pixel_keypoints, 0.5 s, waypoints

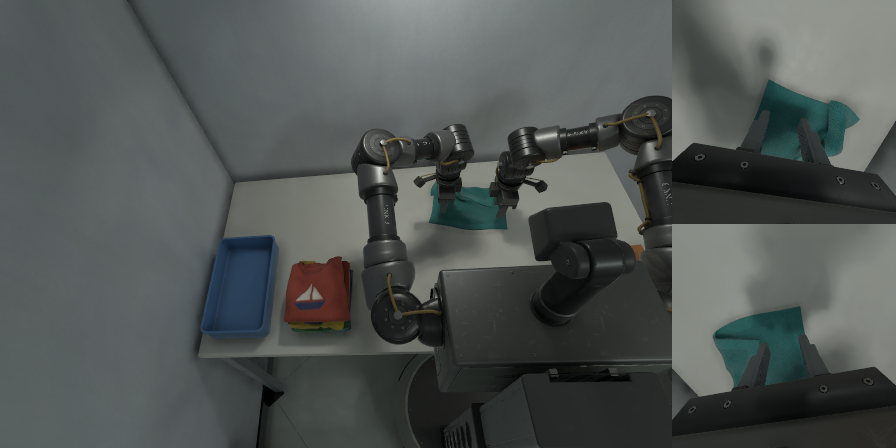R 516 -50 1161, 15 54 83, -11 84 -53, 41. L 349 -69 1202, 14 54 83, 11 -84 53, 40. Base. Camera 1074, -14 -55 -83

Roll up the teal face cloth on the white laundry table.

R671439500660464500662487500 L608434498604458498605480498
